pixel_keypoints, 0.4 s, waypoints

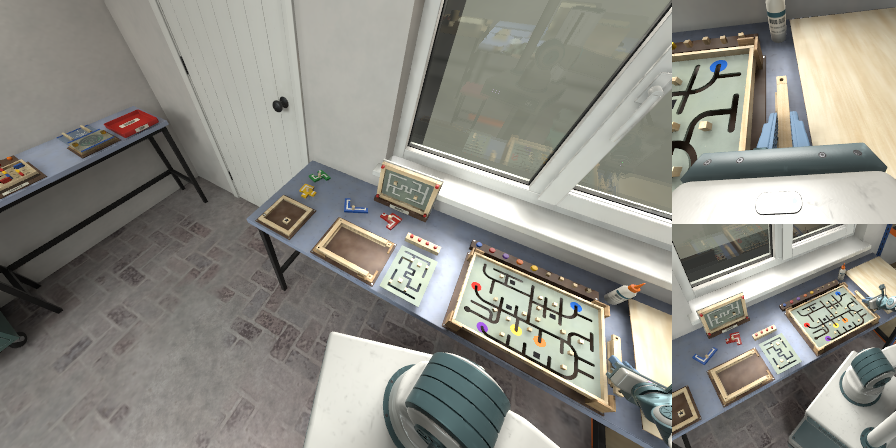R 812 399 713, 43 -12 89, 84 42 -35, 17. Base. Camera 829, 0 -63 -78

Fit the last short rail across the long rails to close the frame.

R818750469783699470792706478 B500500500
